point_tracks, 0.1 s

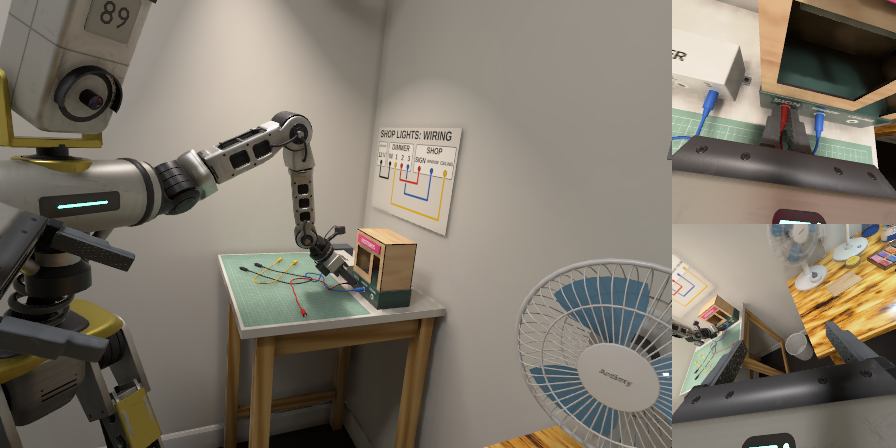R -220 71 362, 77 40 50, 24 53 -81, 110. L 44 168 1133, 61 66 43, 38 23 -89, 11. Base. Camera 1256, 9 -97 -21
0: (-54.9, 251.2, 0.302)
1: (120.3, 255.8, 0.415)
2: (85.9, 351.7, 0.309)
10: (324.7, 254.0, 1.081)
11: (351.8, 280.9, 1.119)
12: (347.5, 277.2, 1.147)
base: (0.000, 0.000, 0.000)

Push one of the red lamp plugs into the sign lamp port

0: (-55.7, 251.4, 0.302)
1: (119.8, 255.9, 0.414)
2: (85.2, 351.9, 0.309)
10: (324.3, 253.6, 1.080)
11: (352.6, 281.6, 1.111)
12: (346.2, 275.9, 1.153)
